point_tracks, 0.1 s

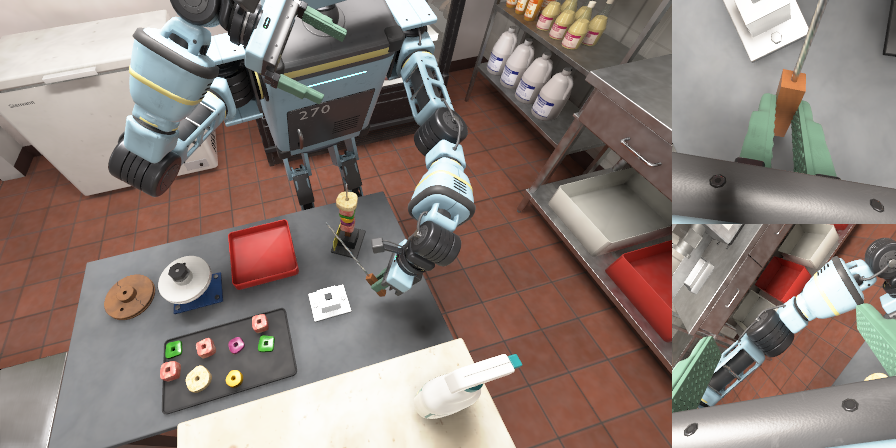R -14 -264 540, 91 34 26, -31 94 -14, 110. L 102 141 783, -43 50 75, 37 -66 65, 15. Base. Camera 824, -5 -58 -81
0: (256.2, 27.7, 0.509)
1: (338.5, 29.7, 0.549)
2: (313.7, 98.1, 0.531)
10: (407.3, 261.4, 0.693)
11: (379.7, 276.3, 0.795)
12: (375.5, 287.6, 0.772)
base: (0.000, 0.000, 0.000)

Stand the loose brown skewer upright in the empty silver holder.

0: (256.5, 27.6, 0.509)
1: (338.7, 29.7, 0.549)
2: (313.9, 98.1, 0.531)
10: (402.5, 258.7, 0.702)
11: (369.9, 274.5, 0.794)
12: (368.4, 281.3, 0.781)
